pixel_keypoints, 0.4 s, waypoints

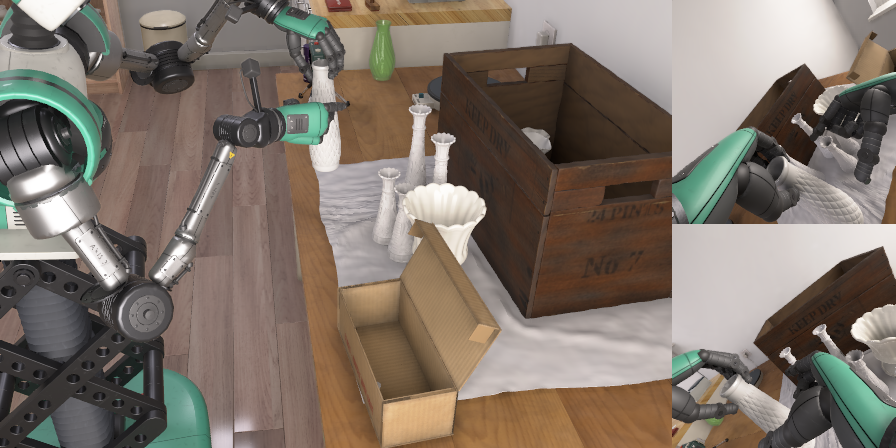R -39 -225 1382, 12 -33 94, 99 7 -10, 62, tips 15 -6 125, 15 98 126, 6 44 74, -10 40 66, -21 39 60. L -29 -295 1425, 29 81 51, -89 3 46, 32, tips 15 -23 124, 20 -69 125, 4 -70 126, -12 -63 122, -28 -65 109. Camera 858, 0 -83 -55

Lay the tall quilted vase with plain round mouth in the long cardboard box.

R476334543467315539503318540t500508500i500501499m500500500r500500500l500500500 L465186500476275497492272502t504456480i500527490m501516495r500500500l500500500
